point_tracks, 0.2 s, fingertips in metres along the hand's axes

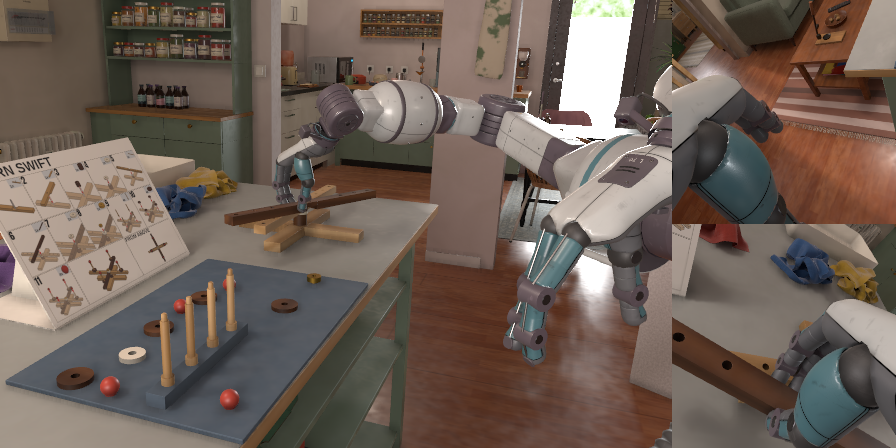R -94 -50 1406, -2 96 28, -71 -21 68, 23, tips 22 38 153, 34 81 154, 10 82 154. L 229 91 564, -3 96 28, 90 -10 43, 119, tips 21 14 152, 30 -130 154, 6 -130 154. Base. Camera 1331, 3 -96 -28
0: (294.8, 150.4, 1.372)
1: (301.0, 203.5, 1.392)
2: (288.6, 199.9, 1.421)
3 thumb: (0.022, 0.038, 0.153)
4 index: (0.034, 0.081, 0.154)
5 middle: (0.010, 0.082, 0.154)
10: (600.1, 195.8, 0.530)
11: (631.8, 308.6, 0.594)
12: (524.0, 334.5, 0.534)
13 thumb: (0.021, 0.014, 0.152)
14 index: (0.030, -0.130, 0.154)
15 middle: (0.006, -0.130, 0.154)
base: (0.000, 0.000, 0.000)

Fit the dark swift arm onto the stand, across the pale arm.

0: (293.0, 146.9, 1.394)
1: (296.4, 198.7, 1.417)
2: (290.1, 196.1, 1.440)
3 thumb: (0.025, 0.073, 0.138)
4 index: (0.032, 0.064, 0.149)
5 middle: (0.008, 0.063, 0.146)
10: (600.4, 195.9, 0.530)
11: (632.0, 308.7, 0.594)
12: (524.2, 334.8, 0.534)
